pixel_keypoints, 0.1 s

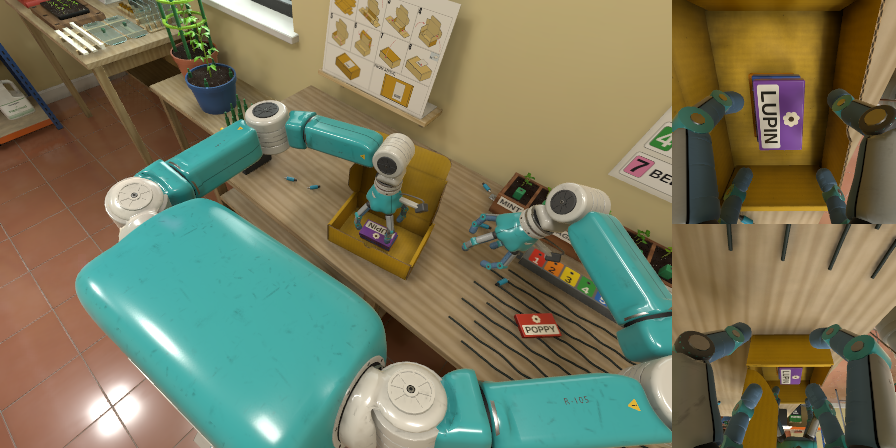R 320 49 725, -38 38 84, -91 1 -42, 69, tips 0 -44 123, 37 0 123, 0 38 124, -38 0 124. L 111 -5 822, -2 62 79, 24 77 -60, 94, tips 0 55 123, 52 0 124, 0 -52 123, -53 0 124. Base. Camera 733, 3 -61 -79

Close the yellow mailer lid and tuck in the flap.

R690502500654530494631533506t500512500i491500500m500491500r509500500 L547425433549509437533452447t500503500i506500500m500494500r496500500
